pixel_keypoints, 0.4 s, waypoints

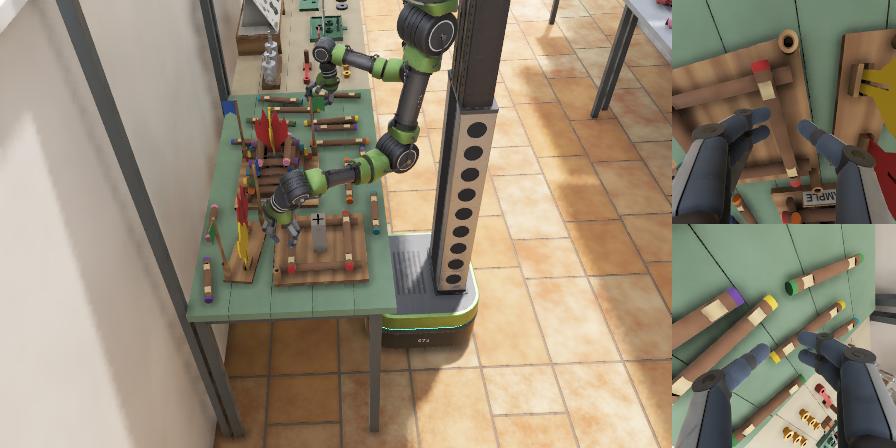R -81 -487 2308, -43 47 77, -81 -58 -9, 30, tips 0 -24 145, 12 23 146, -12 23 146. L -159 49 1770, 8 71 69, -95 -15 27, 29, tips 0 23 145, 12 -23 146, -12 -23 147. Base. Camera 2203, -4 -71 -71

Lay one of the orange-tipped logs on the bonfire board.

R483294483481337479473320491t500500500i500500500m500500500 L435486479432524484447535478t500500500i500500500m500500500
